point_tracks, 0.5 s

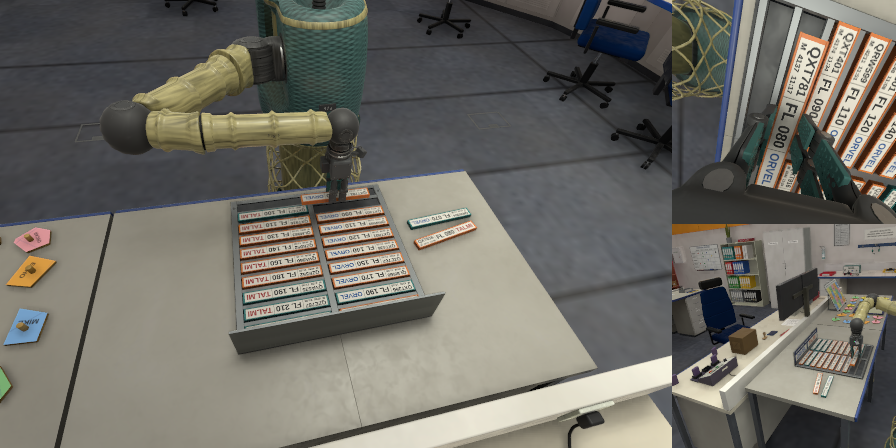R 0 -96 1044, -6 63 77, 21 76 -61, 29. Base. Camera 817, 5 -64 -77
0: (337.7, 159.8, 0.952)
1: (333.3, 185.1, 1.059)
2: (336.8, 196.7, 1.029)
base: (0.000, 0.000, 0.000)

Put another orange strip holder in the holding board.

0: (350.3, 162.7, 0.972)
1: (345.5, 188.5, 1.076)
2: (348.6, 197.7, 1.052)
